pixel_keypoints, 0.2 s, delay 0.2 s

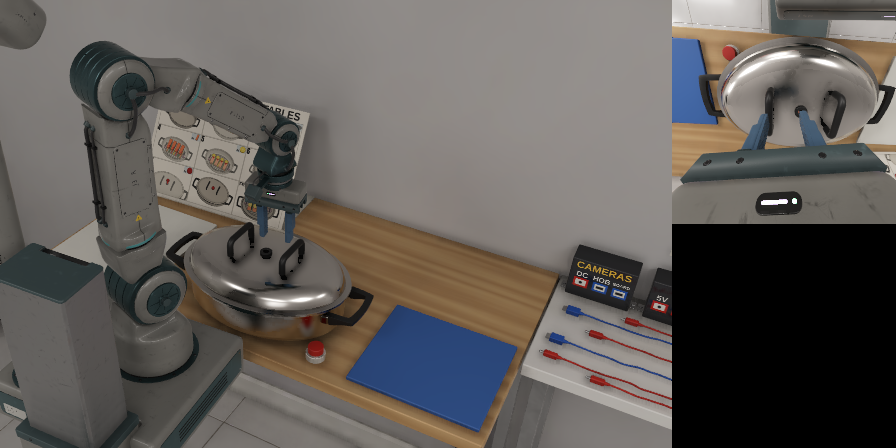R -119 17 1505, -4 82 58, -95 -22 24, 44. Base. Camera 1067, 4 -83 -56

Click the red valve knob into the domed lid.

R465479454483556462446551455 B500500500
